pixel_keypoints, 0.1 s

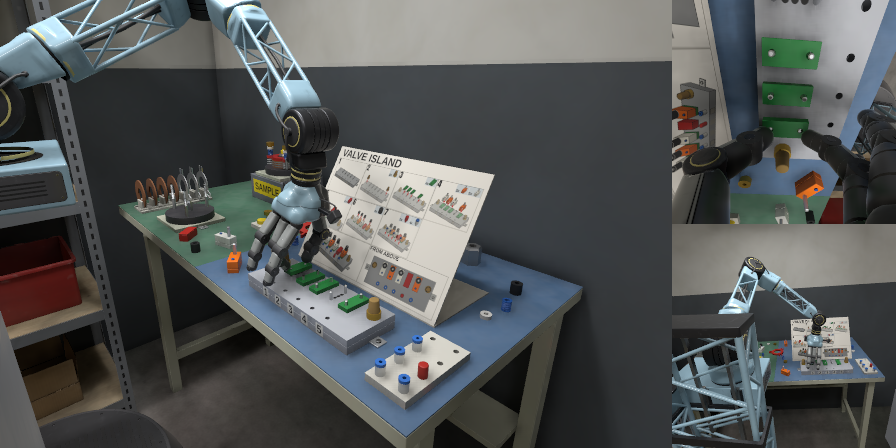R -82 72 890, -12 88 45, -74 22 -63, 33, tips 0 -25 176, 30 94 176, 0 31 178, -30 95 176. Base. Camera 443, 0 -94 -35

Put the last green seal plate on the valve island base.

R466474500468546495454552506t500504498i500504498m500491497r500503499 B500500500
